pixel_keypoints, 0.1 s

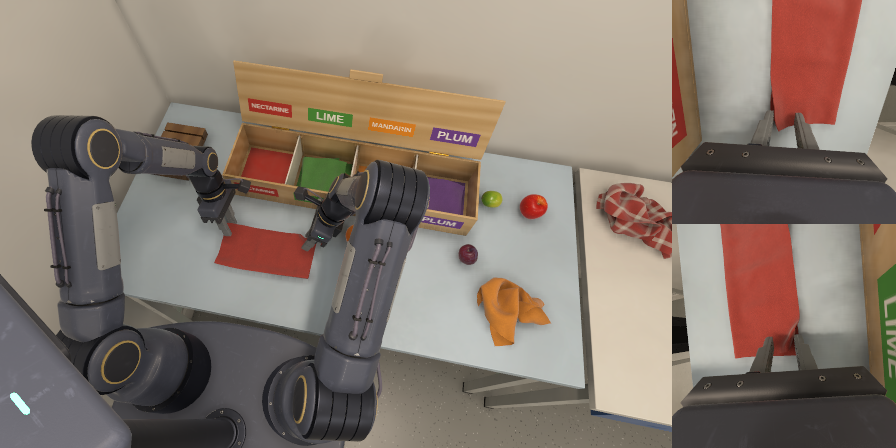R -72 43 1061, -45 50 74, 20 -75 63, 30. L -284 6 1079, 12 66 74, -19 75 -64, 30. Base. Camera 1003, 0 -43 -90

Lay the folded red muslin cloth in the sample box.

R491486500470532502475509501 L378453500390510502397489501
